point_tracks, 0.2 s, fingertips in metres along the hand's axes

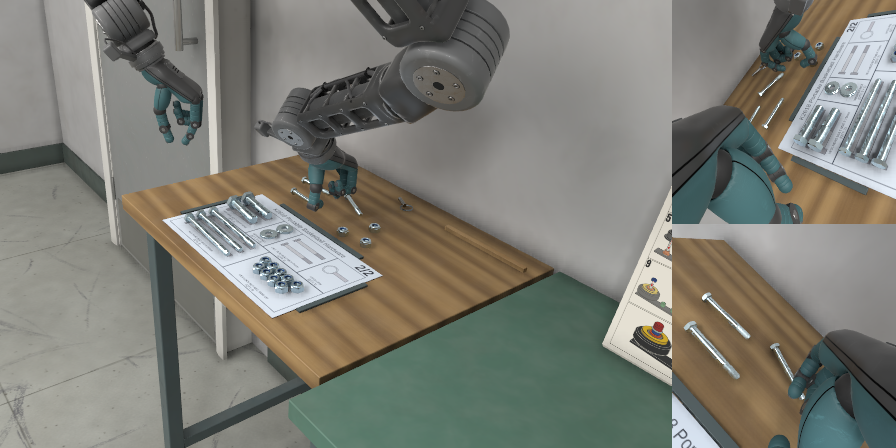R -13 -34 1220, -4 88 47, 59 -36 73, 23, tips 17 21 106, 16 73 108, 6 43 74, -10 40 66. L -289 -159 1228, -15 88 45, -99 -10 -13, 4, tips 15 -33 124, 16 -61 126, 6 -44 74, -10 -40 66. Base. Camera 568, 5 -89 -46
0: (330.1, 142.0, 1.163)
1: (320.6, 208.1, 1.204)
2: (334.5, 200.1, 1.235)
3 thumb: (0.017, 0.021, 0.106)
4 index: (0.016, 0.073, 0.108)
5 middle: (0.006, 0.043, 0.074)
6 ring: (-0.010, 0.040, 0.066)
10: (179.7, 71.2, 1.174)
11: (170.0, 135.0, 1.226)
12: (183.6, 136.6, 1.229)
13 thumb: (0.015, -0.033, 0.124)
14 index: (0.016, -0.061, 0.126)
15 middle: (0.006, -0.044, 0.074)
16 ring: (-0.010, -0.040, 0.066)
base: (0.000, 0.000, 0.000)

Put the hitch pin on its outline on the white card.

0: (345.1, 139.4, 1.178)
1: (333.9, 204.2, 1.221)
2: (350.1, 197.5, 1.248)
3 thumb: (0.017, 0.020, 0.106)
10: (179.6, 71.1, 1.174)
11: (169.9, 134.8, 1.226)
12: (183.5, 136.4, 1.229)
14 index: (0.016, -0.060, 0.126)
16 ring: (-0.010, -0.041, 0.065)
